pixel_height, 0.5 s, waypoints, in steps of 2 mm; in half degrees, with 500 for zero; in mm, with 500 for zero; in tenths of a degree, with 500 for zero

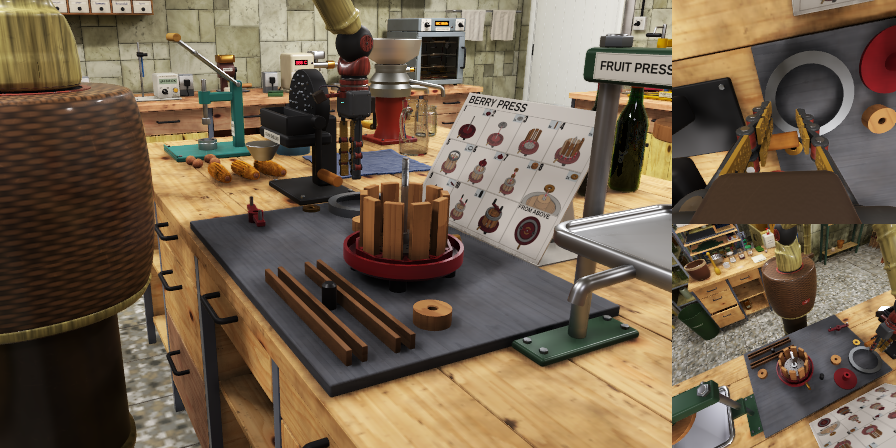R 38 311 1371, -1 100 -1, 32 -1 -95, 34. Base. Camera 1234, 0 31 95, 100 0 0

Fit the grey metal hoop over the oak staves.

R351179445501500500500 B500500500
